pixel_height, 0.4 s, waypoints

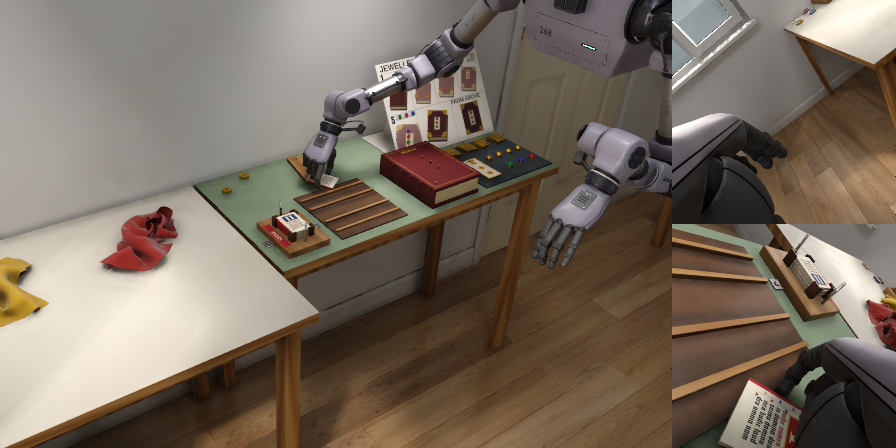R -1 1022 1778, -5 99 10, -46 7 -89, 43, tips 15 7 120, 24 85 121, 5 44 74, -11 40 66, -27 38 59. L 482 802 1155, 0 100 0, 81 0 58, 96, tips 15 12 123, 26 -105 124, 5 -106 125, -16 -106 122, -40 -102 103. Base. Camera 1039, 2 55 83, 100 -4 0

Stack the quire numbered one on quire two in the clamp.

R321179013500500500493t500505493i500495493m500500500r500500500l500500499 L558246237t500500500 B500500500
